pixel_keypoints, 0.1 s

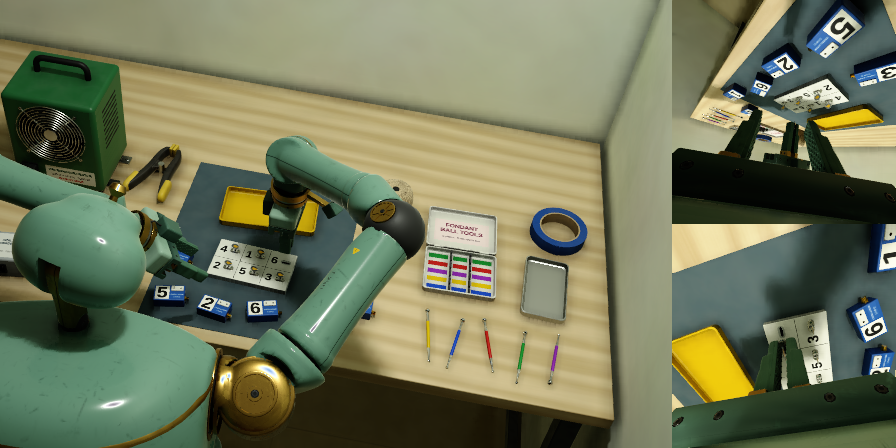R -92 37 1697, -9 70 70, -22 68 -70, 8. L -243 65 1570, 57 37 73, -36 -69 63, 52. Camera 1310, 9 -70 -71

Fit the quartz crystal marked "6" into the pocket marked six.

R453460502452523501449536504 L304514499349529499360574499
